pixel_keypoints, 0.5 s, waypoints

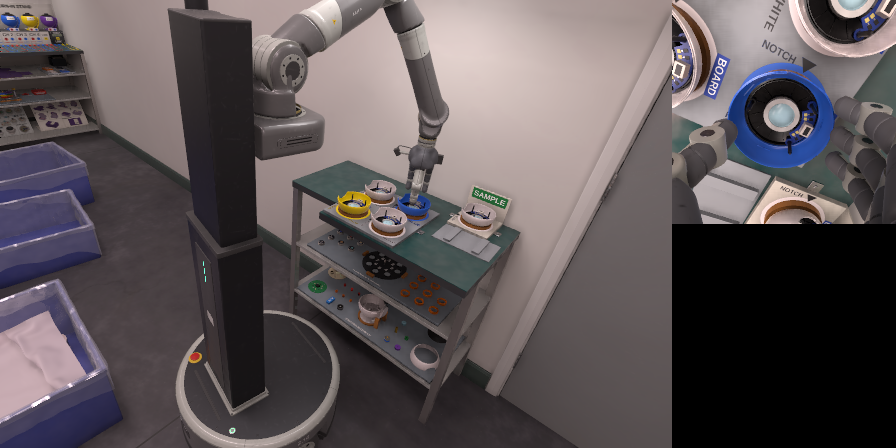R 285 -115 1332, -9 84 53, 28 -49 83, 90, tips 0 -57 176, 30 55 179, 0 56 178, -30 55 178. Base. Camera 674, 9 -84 -53

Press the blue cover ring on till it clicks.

R586406499577464496580443503t500500500i500501500m500500500r500500500 B500500500
